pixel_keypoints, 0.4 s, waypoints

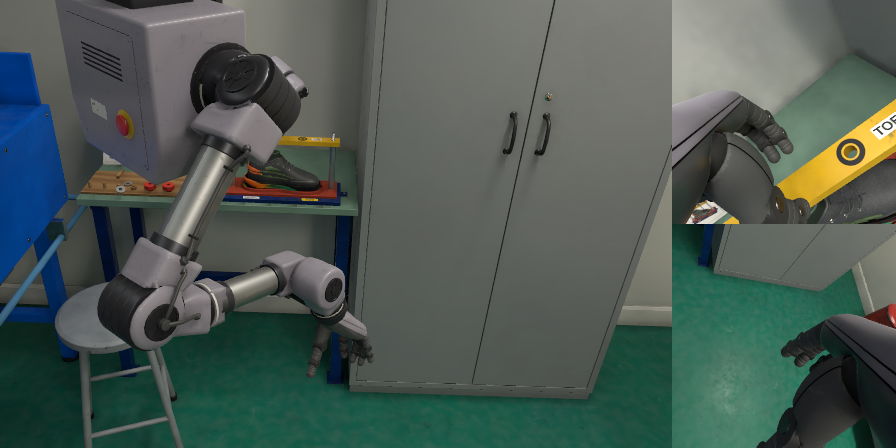R -10 272 1191, -18 95 26, 62 -10 78, 96, tips 15 -12 123, 26 105 124, 5 106 125, -16 106 122, -40 102 103. L -158 -289 1821, -8 86 51, -3 51 -86, 45, tips 15 -17 124, 23 -76 125, 5 -77 125, -11 -40 66, -27 -38 59. Base. Camera 1691, 4 -86 -51

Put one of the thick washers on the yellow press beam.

R505622500t500500500i500500500 L448296500446361497448347502t500504501i501494502m500506497r500500499l500500500 B500500500
